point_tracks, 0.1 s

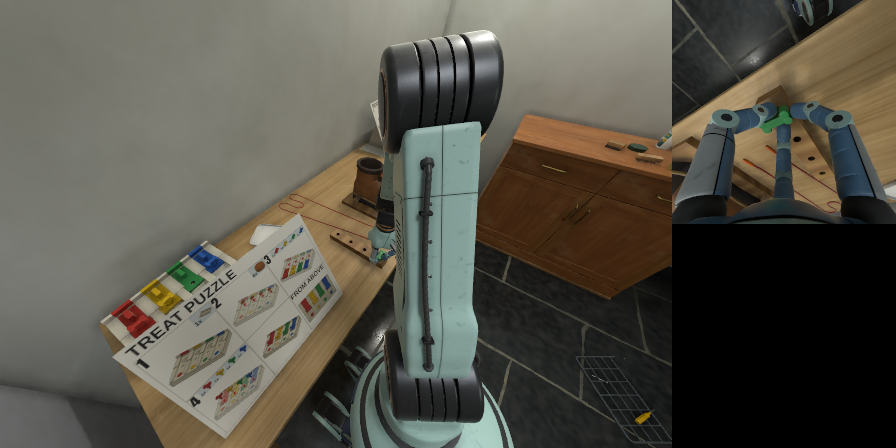R 145 109 756, 0 69 73, -99 -10 10, 19, tips 0 -18 146, 15 9 146, -15 8 146. Base. Camera 667, 0 -70 -72
0: (383.4, 231.8, 0.669)
1: (383.6, 255.9, 0.754)
2: (372.0, 254.5, 0.758)
3: (0.000, -0.018, 0.146)
4: (0.015, 0.009, 0.146)
5: (-0.015, 0.008, 0.146)
base: (0.000, 0.000, 0.000)

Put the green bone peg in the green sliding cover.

0: (383.4, 231.7, 0.669)
1: (380.8, 255.5, 0.755)
2: (374.9, 254.8, 0.757)
3: (0.000, -0.009, 0.142)
4: (0.003, 0.001, 0.140)
5: (-0.002, 0.001, 0.140)
